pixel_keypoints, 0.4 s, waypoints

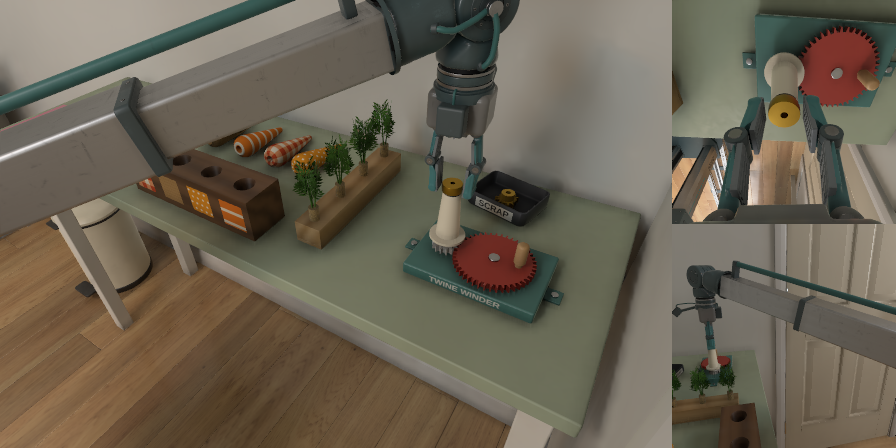R 158 -57 610, 7 77 63, 87 26 -41, 34. Base. Camera 492, -7 -77 -63

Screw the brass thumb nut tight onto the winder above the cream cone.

R624310500600446465629425535 B500500500
